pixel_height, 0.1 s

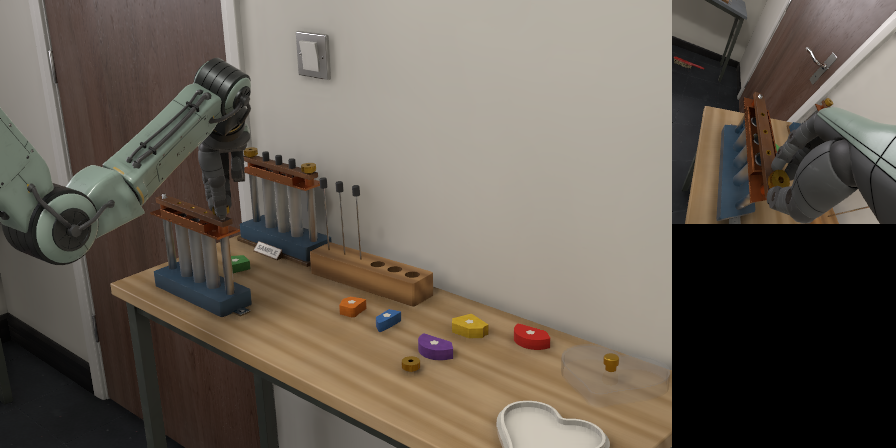R -229 549 1545, 0 100 0, -16 0 99, 19, tips 20 35 149, 31 73 150, 8 73 149, -14 52 68. Base. Camera 749, -2 36 93, 100 5 0

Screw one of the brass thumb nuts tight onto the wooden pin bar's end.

R219205196500509500485t502513496i499492498m500495498r500499500 B500500500
